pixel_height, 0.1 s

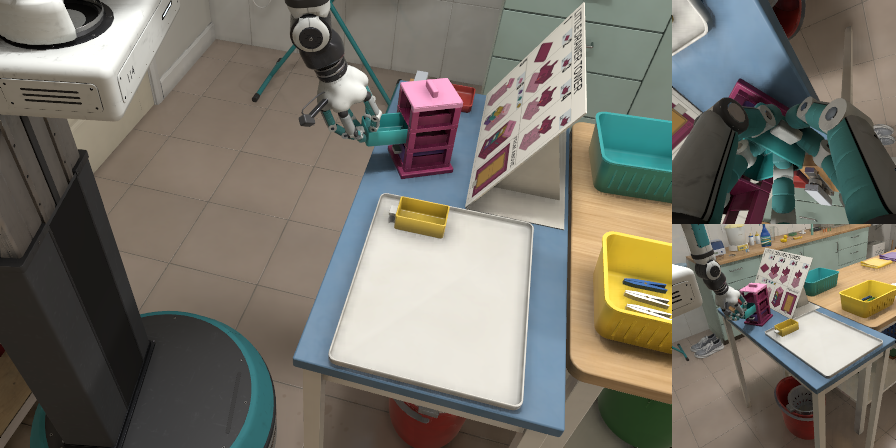R 74 731 986, 40 91 7, 9 -12 99, 18, tips 0 -17 147, 16 -5 146, 11 14 147, -10 13 147, -16 -5 147. Base. Camera 830, 2 71 70, 100 -3 0

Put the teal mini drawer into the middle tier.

R362129099500500500485t500508496i490503494m495490494r507498498l506498498 B500500500
